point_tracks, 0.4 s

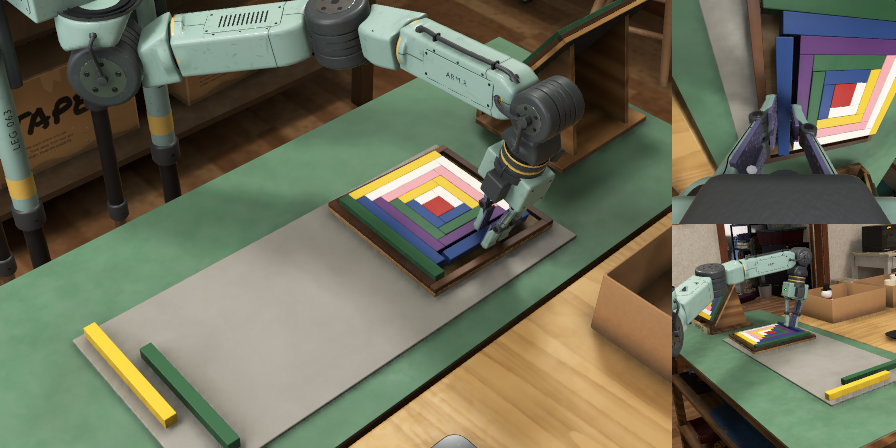R 222 4 1397, -16 60 79, -60 -69 40, 17. Base. Camera 1769, 0 -75 -66
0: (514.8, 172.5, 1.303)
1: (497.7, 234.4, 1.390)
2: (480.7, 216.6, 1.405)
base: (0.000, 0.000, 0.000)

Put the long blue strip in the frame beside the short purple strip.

0: (513.0, 174.7, 1.303)
1: (499.8, 240.3, 1.387)
2: (475.7, 215.2, 1.408)
